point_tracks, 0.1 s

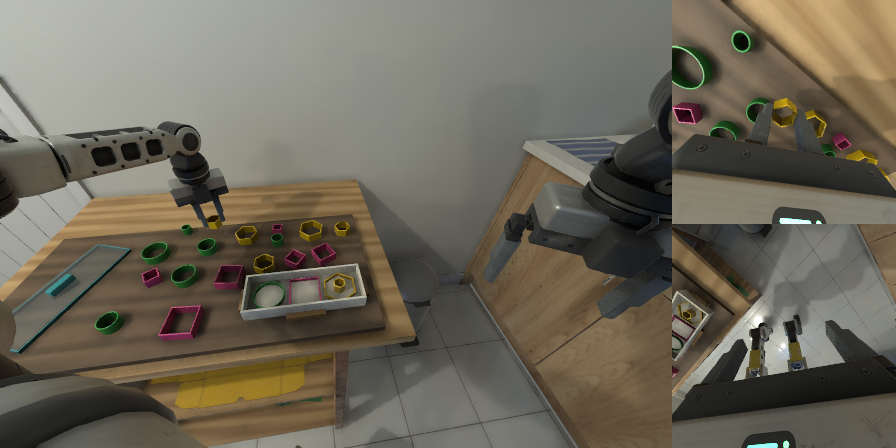R 253 75 295, 0 75 66, 92 26 -30, 110. L -315 -13 634, 0 75 66, 85 -35 40, 30. Base. Camera 1290, 0 -75 -66
0: (624.2, 205.6, 0.217)
1: (487.1, 268.7, 0.315)
2: (615.6, 305.8, 0.276)
10: (194.5, 176.8, 0.555)
11: (222.1, 214.5, 0.644)
12: (201.6, 221.2, 0.624)
base: (0.000, 0.000, 0.000)

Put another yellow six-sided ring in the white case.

0: (624.1, 205.9, 0.217)
1: (487.0, 268.9, 0.315)
2: (615.5, 306.1, 0.276)
10: (210.5, 180.1, 0.533)
11: (236.0, 219.3, 0.620)
12: (217.0, 225.1, 0.604)
